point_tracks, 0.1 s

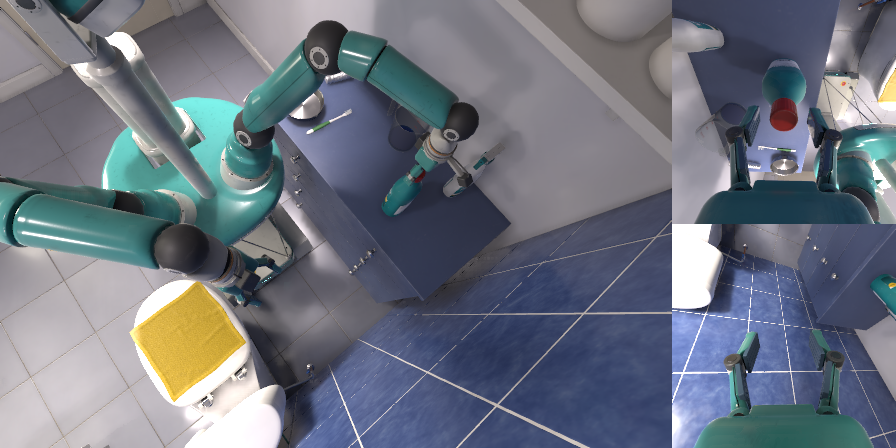R -147 124 671, 31 38 87, 51 -84 18, 64. L 217 -133 852, -8 27 96, -78 58 -23, 62. Camera 1028, 8 -27 -96
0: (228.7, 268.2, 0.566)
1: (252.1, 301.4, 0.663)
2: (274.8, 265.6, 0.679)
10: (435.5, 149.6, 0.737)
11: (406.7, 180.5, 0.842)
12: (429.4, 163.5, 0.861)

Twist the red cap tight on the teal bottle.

0: (228.6, 268.2, 0.566)
1: (252.0, 301.3, 0.663)
2: (274.7, 265.5, 0.678)
10: (435.1, 149.5, 0.738)
11: (412.1, 176.2, 0.848)
12: (423.7, 167.4, 0.858)
